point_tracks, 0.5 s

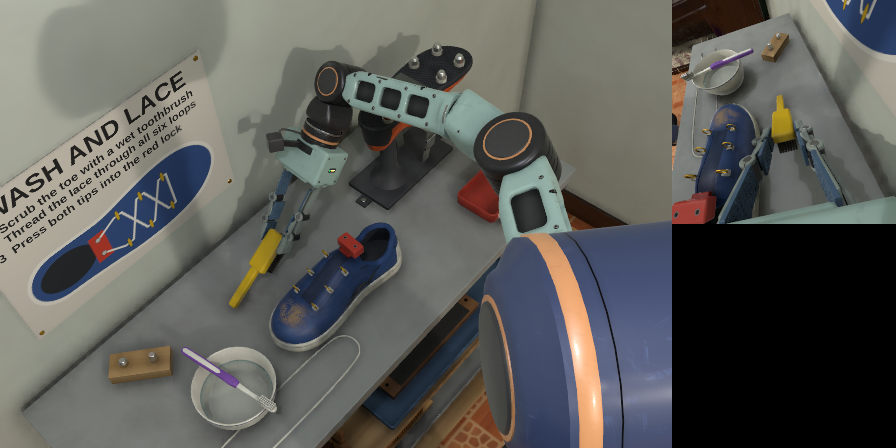R -99 18 1312, -39 85 36, -71 -53 47, 34. Base. Camera 1132, -7 -61 -79
0: (303.2, 172.2, 1.269)
1: (287.4, 242.2, 1.299)
2: (266.1, 225.3, 1.325)
base: (0.000, 0.000, 0.000)

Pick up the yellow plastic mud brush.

0: (307.1, 180.5, 1.291)
1: (299.5, 246.3, 1.339)
2: (279.9, 230.8, 1.363)
